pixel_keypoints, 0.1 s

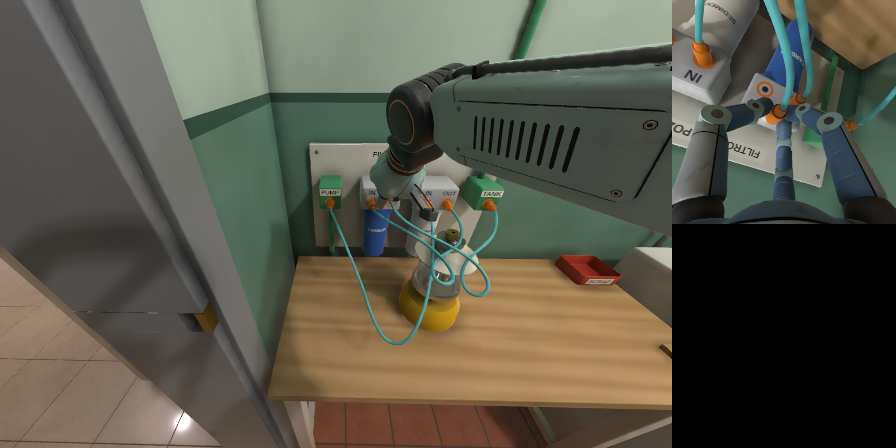R 110 -60 493, 2 27 96, -100 -3 3, 12, tips 0 -22 146, 4 5 146, -12 7 146. Base. Camera 523, 0 -82 -57

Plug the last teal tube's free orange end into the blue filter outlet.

R562417499553458500544458499t500510496i497490496m500498499 B500500500
